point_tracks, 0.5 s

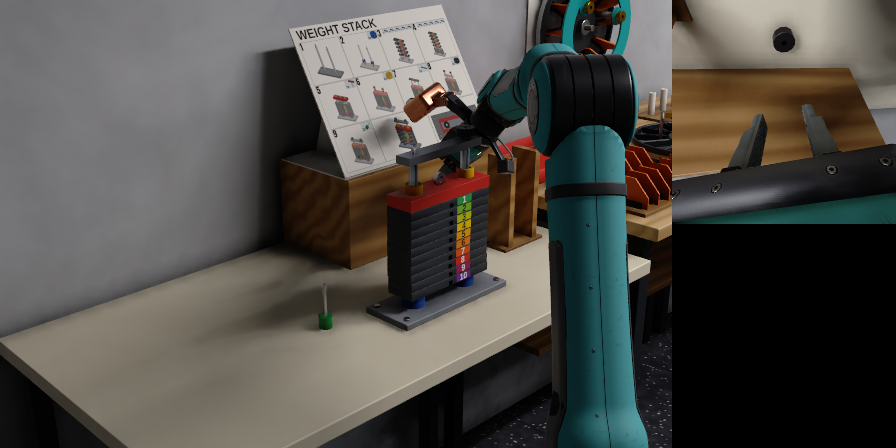R 198 -77 1800, -47 66 58, -52 32 -79, 41. Camera 719, -3 -94 -35
0: (472.7, 138.6, 1.730)
1: (444.6, 178.7, 1.824)
2: (430.8, 187.8, 1.775)

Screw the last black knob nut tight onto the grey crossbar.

0: (479.0, 176.0, 1.758)
1: (436.8, 209.6, 1.838)
2: (431.0, 220.4, 1.783)
